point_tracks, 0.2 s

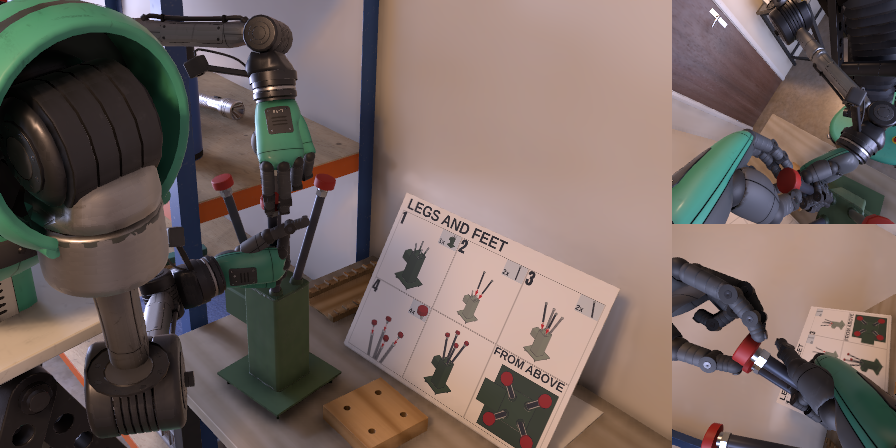R -78 -5 1208, 36 -63 69, 93 25 -25, 0, tips 64 97 78, 22 43 57, 5 45 53, -13 43 52, -28 41 60. L -90 -37 1117, -4 76 65, -23 -64 74, 23, tips 19 -30 124, 23 -69 126, 5 -66 124, -10 -41 60, -21 -40 54. Base. Camera 897, 1 -88 -48
0: (250.0, 272.6, 1.125)
1: (277.8, 218.1, 1.211)
2: (289.8, 221.3, 1.206)
3: (0.064, 0.097, 0.078)
4: (0.022, 0.043, 0.057)
5: (0.005, 0.045, 0.053)
6: (-0.013, 0.043, 0.052)
7: (-0.028, 0.041, 0.060)
10: (270.2, 125.1, 1.039)
11: (269.0, 187.4, 1.133)
12: (274.1, 205.9, 1.101)
13: (0.019, -0.030, 0.124)
14: (0.023, -0.069, 0.126)
15: (0.005, -0.066, 0.124)
16: (-0.010, -0.041, 0.060)
17: (-0.021, -0.040, 0.054)
base: (0.000, 0.000, 0.000)

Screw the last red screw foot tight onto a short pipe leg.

0: (249.6, 271.6, 1.125)
1: (277.5, 218.4, 1.212)
2: (289.5, 221.7, 1.207)
3: (0.065, 0.096, 0.080)
4: (0.023, 0.045, 0.056)
5: (0.005, 0.046, 0.052)
6: (-0.013, 0.045, 0.051)
7: (-0.028, 0.041, 0.059)
10: (269.0, 125.8, 1.038)
11: (272.1, 191.0, 1.127)
12: (268.2, 203.1, 1.106)
13: (0.016, -0.054, 0.115)
14: (0.022, -0.052, 0.120)
15: (0.006, -0.058, 0.121)
16: (-0.010, -0.042, 0.057)
17: (-0.021, -0.040, 0.052)
